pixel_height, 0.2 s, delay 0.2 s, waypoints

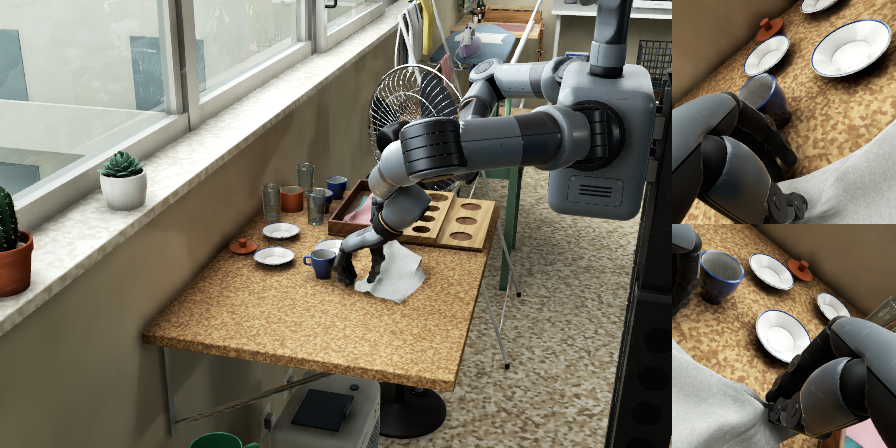R 120 736 1694, -1 100 -6, -97 0 22, 0, tips 16 41 124, 24 52 125, 6 52 125, -13 48 121. L 55 773 1552, 1 100 5, 94 0 -33, 24, tips 17 -26 124, 25 -67 124, 6 -67 125, -14 -68 121. Base. Camera 794, 0 39 92, 100 0 0

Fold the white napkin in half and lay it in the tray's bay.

R388232058t506534482i498479490m500490495r500501500 L360276019t500500500i500500500m500500500r500500500 B500500500
